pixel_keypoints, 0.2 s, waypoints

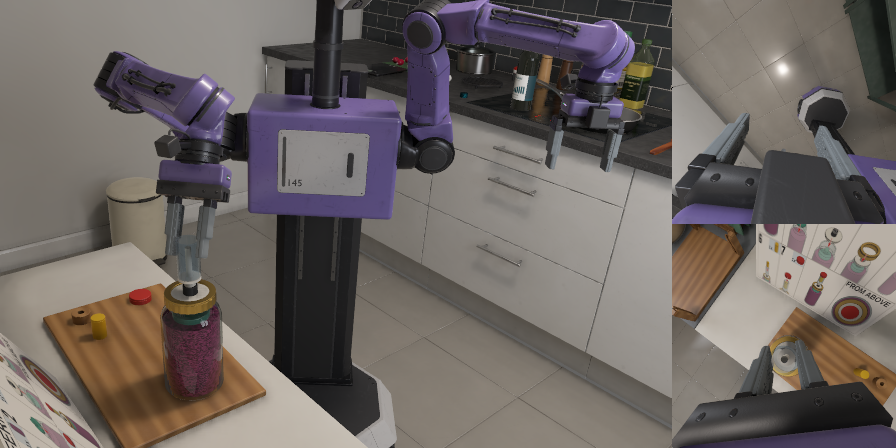R -214 35 914, -10 99 -7, -99 -9 7, 33. L 453 -115 1186, -6 90 42, -100 -5 -3, 94. Base. Camera 687, 6 -90 -42

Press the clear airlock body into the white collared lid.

R361412500366537500337532499 L754312501 B500500500
